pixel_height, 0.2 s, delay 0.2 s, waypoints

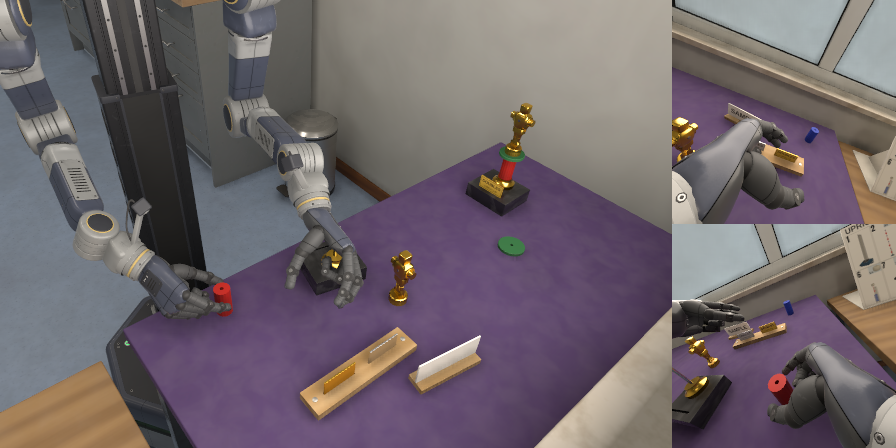R -177 726 643, 79 53 31, 36 0 -93, 31, tips 15 15 125, 15 78 126, 6 43 75, -10 40 66, -21 39 60. L -3 634 576, -32 57 -76, -92 -1 38, 71, tips 15 -3 124, 24 -90 125, 7 -90 125, -10 -40 66, -21 -39 60. Base. Camera 774, 3 65 76, 100 -5 0

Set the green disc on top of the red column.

R219293048499500500487t500508500i500490500m500500500r500501500l500500500 L315289140500500500501t500500500i500500500m500500500r500500499l500500500 B500501500
